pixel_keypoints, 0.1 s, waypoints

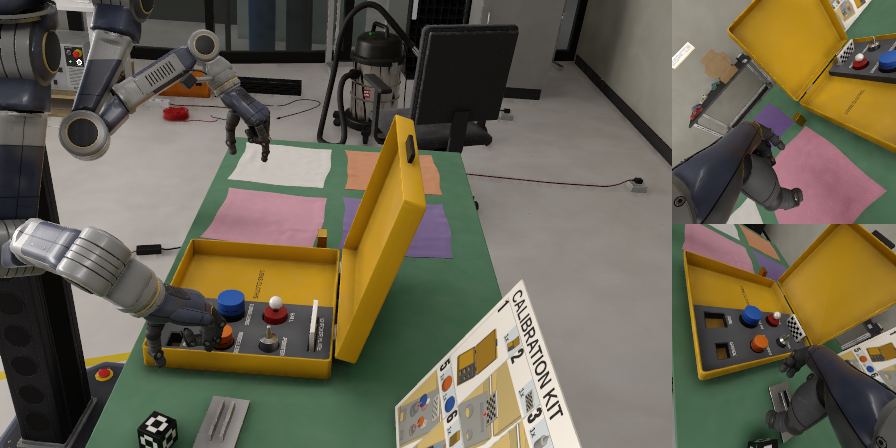R -227 187 975, -6 86 50, 78 -27 56, 58, tips 15 10 124, 24 83 125, 6 83 125, -10 41 66, -21 40 59. L -190 -156 1425, -5 87 50, -92 -23 31, 41, tips 15 -8 125, 15 -85 126, 6 -44 75, -10 -40 66, -22 -39 59. Base. Camera 771, 6 -86 -50

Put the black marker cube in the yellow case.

R331607470313729464359686479t500500500i500501500m500501500r500500500l500500499 L411313500399388501426396499t500500500i500500500m500500500r500500500l500500500 B500500500
